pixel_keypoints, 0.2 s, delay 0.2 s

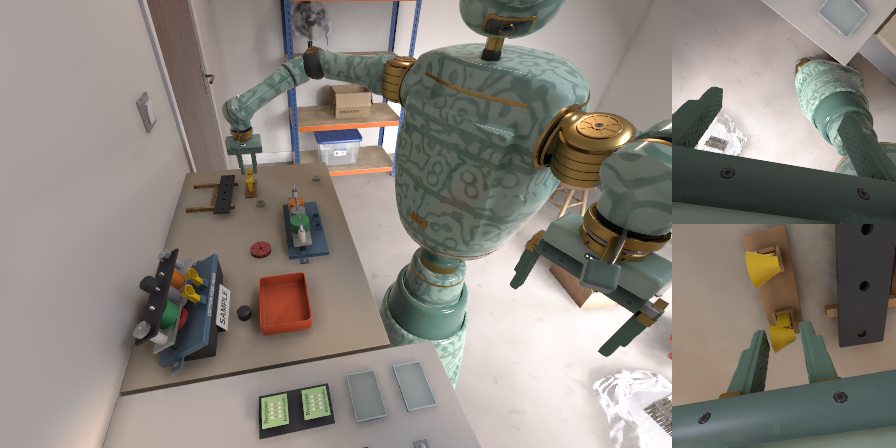R -302 -186 1118, -1 77 64, -98 12 -16, 30. L 296 113 425, -2 77 63, -54 -54 65, 110. Base. Camera 1528, 2 -77 -63

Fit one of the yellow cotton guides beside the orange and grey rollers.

R407373504420421504405423504 L772526500 B500500500
